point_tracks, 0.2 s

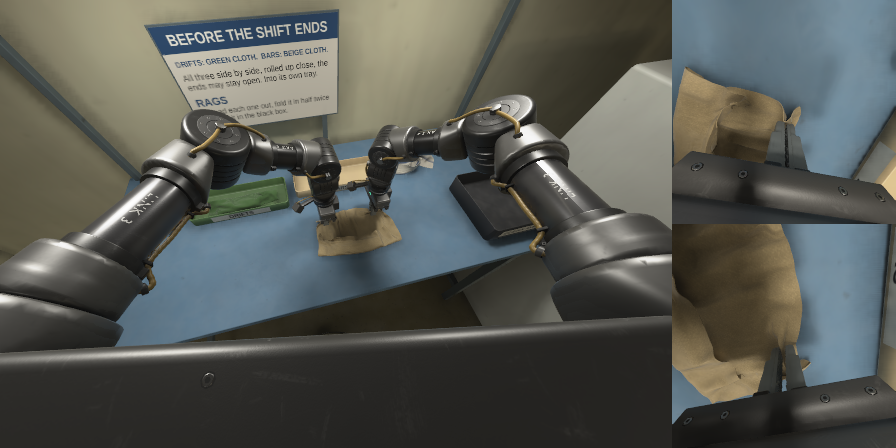R 132 -48 808, 0 53 85, -24 -82 51, 7. L -36 -10 784, 0 52 85, -24 -83 51, 2. Base. Head -3 57. Camera 670, 0 -54 -84
0: (377.0, 187.5, 0.706)
1: (372.9, 212.6, 0.801)
2: (370.5, 206.7, 0.815)
10: (323.0, 199.0, 0.682)
11: (323.9, 217.6, 0.789)
12: (325.3, 222.7, 0.778)
base: (0.000, 0.000, 0.000)
head: (-0.051, 1.001)

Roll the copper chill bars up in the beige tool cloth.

0: (378.3, 186.8, 0.697)
1: (373.9, 212.0, 0.792)
2: (371.6, 206.3, 0.806)
10: (322.9, 198.2, 0.673)
11: (323.9, 217.6, 0.780)
12: (325.1, 222.3, 0.770)
